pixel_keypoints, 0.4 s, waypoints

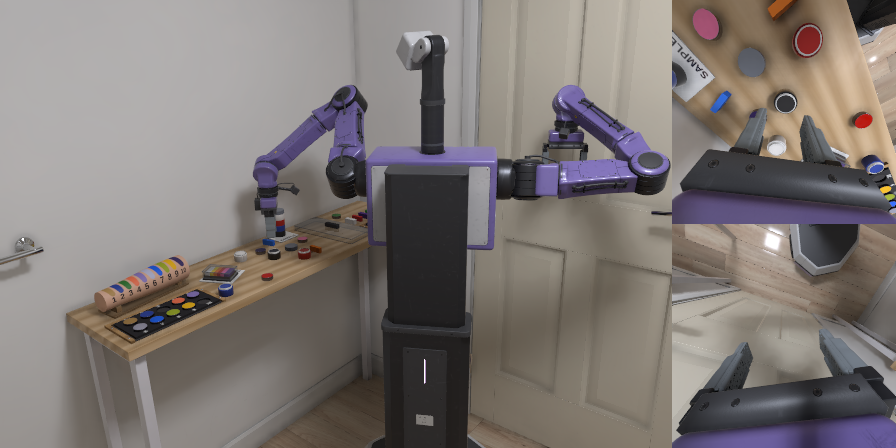R 683 -159 1801, 5 94 33, -97 -3 23, 94. L -213 24 1975, 5 95 32, 5 32 -95, 48. Base. Camera 756, -5 -94 -33

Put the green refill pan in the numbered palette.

R727361500 L460432567463485568462477565 B500500500
